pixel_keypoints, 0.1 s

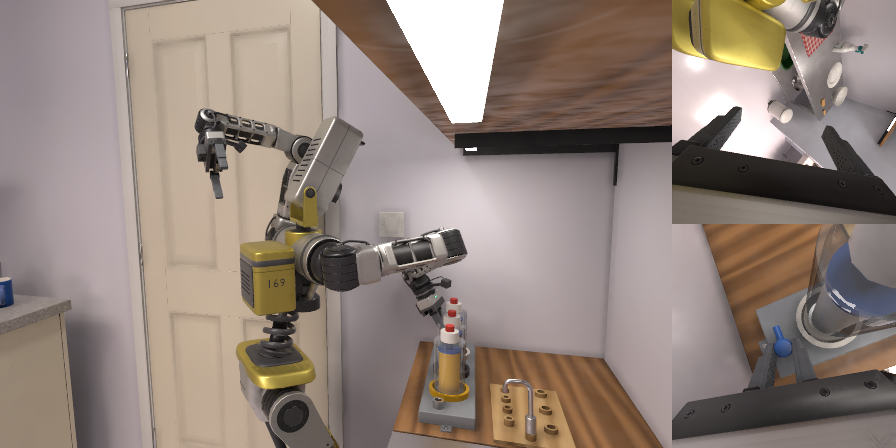R 344 331 1402, 47 87 -12, -46 12 -88, 22. L -297 -113 1158, 30 83 -48, 30 -56 -78, 110. Base. Camera 586, -2 -99 -12

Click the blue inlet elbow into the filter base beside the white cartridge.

R589610500610659498607663504 L378382500388409500384456500 B500500500
